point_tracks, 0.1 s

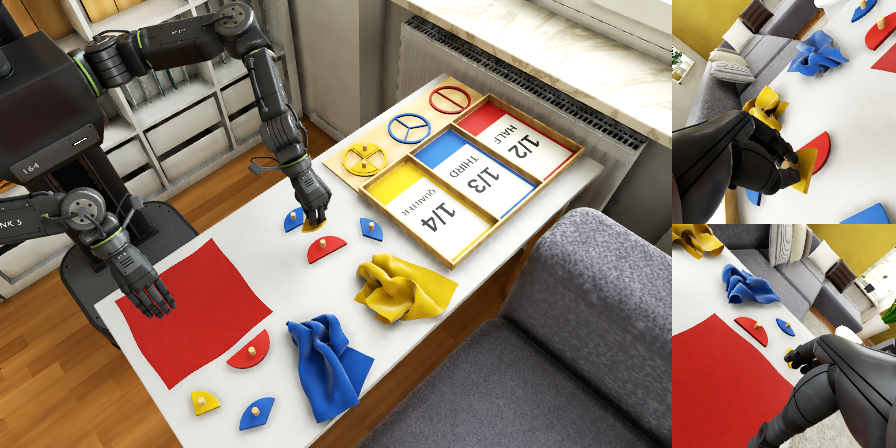R -341 124 911, 5 58 81, 68 58 -45, 81, tips 13 -10 103, 18 89 104, 3 90 105, -11 90 102, -24 88 86. L -53 -13 1057, 5 58 81, -61 -63 49, 4, tips 13 -31 105, 20 -47 105, 5 -47 106, -8 -36 47, -18 -35 43. Base. Camera 926, -5 -58 -81
0: (130.7, 255.3, 0.813)
1: (142.3, 272.0, 0.933)
2: (169.5, 305.8, 0.888)
3: (0.013, -0.010, 0.103)
4: (0.018, 0.089, 0.104)
5: (0.003, 0.090, 0.105)
6: (-0.011, 0.090, 0.102)
7: (-0.024, 0.088, 0.086)
10: (305.5, 181.4, 0.960)
11: (307.7, 213.6, 1.063)
12: (314.0, 220.3, 1.052)
13: (0.013, -0.031, 0.105)
14: (0.020, -0.047, 0.105)
15: (0.005, -0.047, 0.106)
16: (-0.008, -0.036, 0.047)
17: (-0.018, -0.035, 0.043)
base: (0.000, 0.000, 0.000)

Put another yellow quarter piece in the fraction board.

0: (130.6, 255.3, 0.813)
1: (142.3, 272.0, 0.933)
2: (169.5, 305.8, 0.888)
10: (320.7, 163.7, 0.986)
11: (321.2, 197.8, 1.087)
12: (327.9, 202.1, 1.079)
13: (0.013, -0.043, 0.101)
14: (0.018, -0.041, 0.103)
15: (0.005, -0.040, 0.103)
16: (-0.009, -0.035, 0.047)
17: (-0.018, -0.035, 0.042)
